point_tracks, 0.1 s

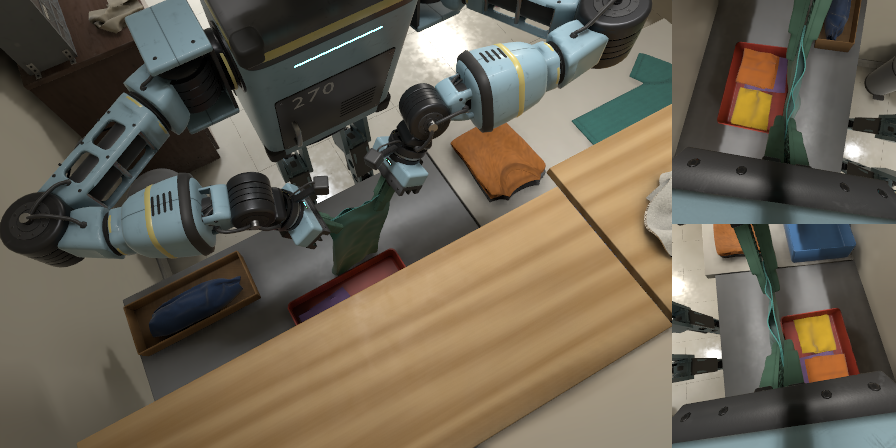R -3 3 799, 62 18 77, 45 72 -53, 3. L 83 -42 816, -29 68 67, -45 -72 53, 3. Base. Camera 1045, -6 -37 -93
0: (290.0, 212.0, 0.707)
1: (330.8, 220.2, 0.805)
2: (336.1, 228.7, 0.793)
10: (401.6, 153.7, 0.735)
11: (374.3, 197.9, 0.822)
12: (380.1, 205.9, 0.810)
base: (0.000, 0.000, 0.000)

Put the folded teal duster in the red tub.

0: (291.2, 215.6, 0.724)
1: (331.3, 223.7, 0.821)
2: (336.5, 232.2, 0.809)
10: (400.3, 158.3, 0.751)
11: (374.1, 201.6, 0.838)
12: (379.9, 209.6, 0.825)
